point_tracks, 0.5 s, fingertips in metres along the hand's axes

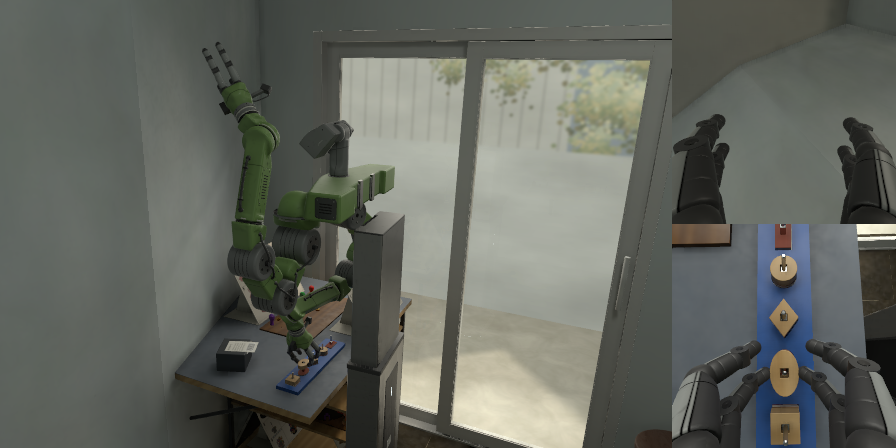R -115 497 1957, 15 79 60, 90 14 -41, 49, tips 18 -33 146, 18 32 147, -18 24 150, -18 -23 150. L -309 -414 1404, -48 -81 33, 4 35 94, 126, tips 18 74 147, 18 -74 147, -18 -74 147, -18 74 147. Base. Camera 1099, 2 -96 -28
0: (297.9, 335.5, 1.885)
1: (296.1, 354.6, 1.971)
2: (312.3, 359.1, 1.943)
3 thumb: (0.018, -0.033, 0.146)
4 index: (0.018, 0.032, 0.147)
5 middle: (-0.018, 0.024, 0.150)
6 ring: (-0.018, -0.023, 0.150)
10: (238.1, 100.8, 1.364)
11: (225.6, 84.0, 1.472)
12: (212.0, 49.6, 1.335)
13 thumb: (0.018, 0.074, 0.147)
14 index: (0.018, -0.074, 0.147)
15 middle: (-0.018, -0.074, 0.147)
16 ring: (-0.018, 0.074, 0.147)
base: (0.000, 0.000, 0.000)

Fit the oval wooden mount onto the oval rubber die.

0: (298.0, 338.7, 1.889)
1: (296.1, 357.6, 1.974)
2: (312.4, 362.1, 1.946)
4 index: (0.018, 0.033, 0.147)
5 middle: (-0.018, 0.011, 0.147)
6 ring: (-0.018, -0.011, 0.147)
10: (238.1, 100.8, 1.364)
11: (225.6, 84.1, 1.472)
12: (212.0, 49.6, 1.335)
